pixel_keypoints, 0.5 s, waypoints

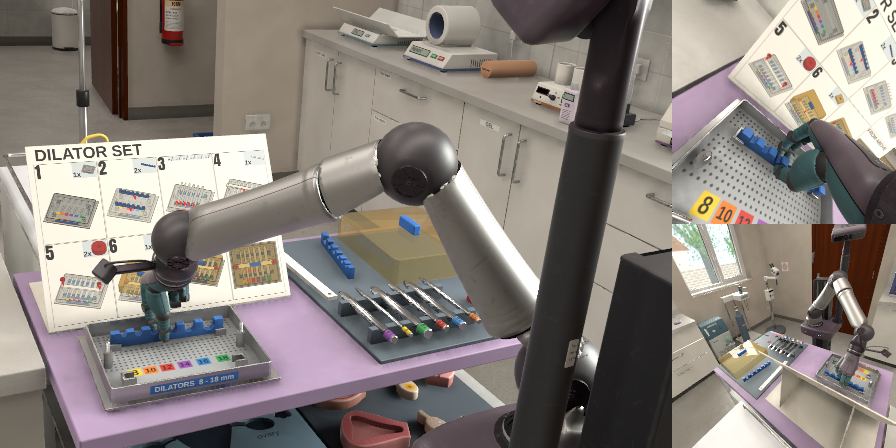R -273 167 1305, 1 90 43, -44 -38 81, 7, tips 15 36 124, 24 58 125, 7 58 126, -10 43 56, -22 41 51. Base. Camera 679, 8 -93 -36

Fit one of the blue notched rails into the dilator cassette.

R318560501328665503325657498t502514496i499493498m499492497r500500500l501500501 B500500500
